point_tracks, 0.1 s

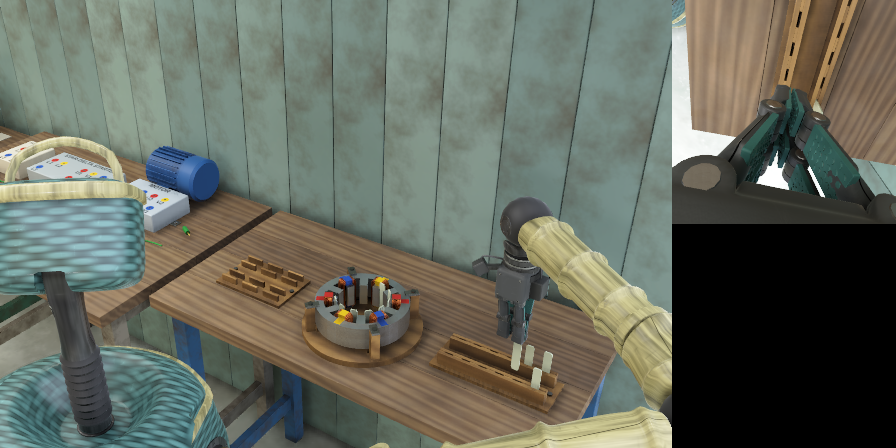R 327 197 1378, 1 87 50, 62 -39 67, 1. Camera 1007, -1 -87 -50
0: (518.7, 275.2, 1.318)
1: (508.9, 332.1, 1.371)
2: (514.2, 326.5, 1.385)

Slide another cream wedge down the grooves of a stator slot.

0: (500.7, 254.3, 1.324)
1: (491.1, 311.3, 1.378)
2: (497.5, 306.8, 1.389)
